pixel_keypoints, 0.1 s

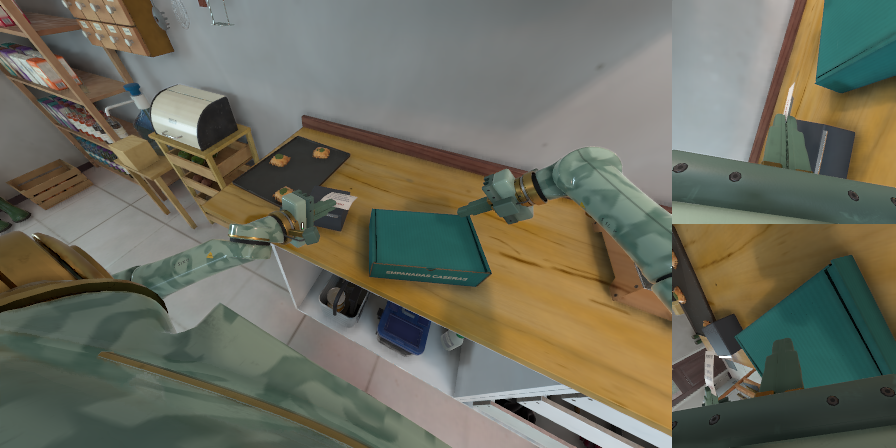R 321 -31 563, -53 28 80, 69 69 22, 0. L -15 -46 541, 68 -37 63, -6 83 55, 0. Base. Head 28 50. Camera 552, 0 -64 -77

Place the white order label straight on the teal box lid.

R682452501 L478503498515477492515470499 B500500500
